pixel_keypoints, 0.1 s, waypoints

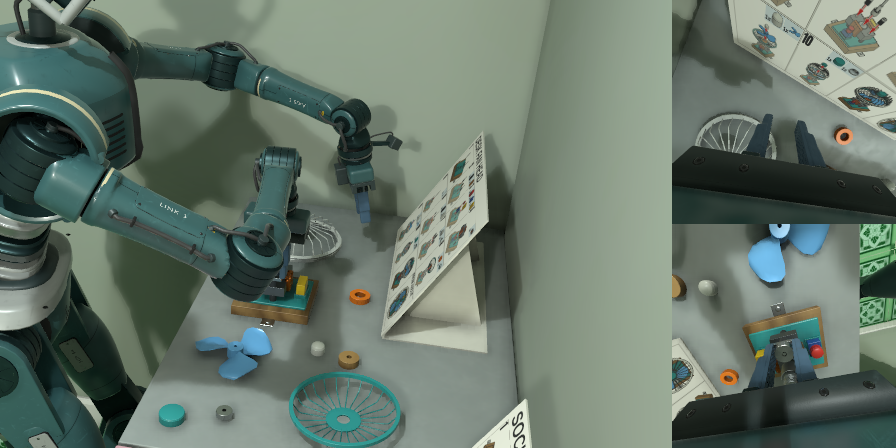R -113 83 1530, -9 88 47, -98 -15 11, 23. L 56 -24 1720, 13 86 49, 16 47 -87, 32. Base. Camera 882, 8 -88 -46

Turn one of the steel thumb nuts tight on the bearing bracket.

R441479500445573494432559506 L519402500528490500524472500 B501500500
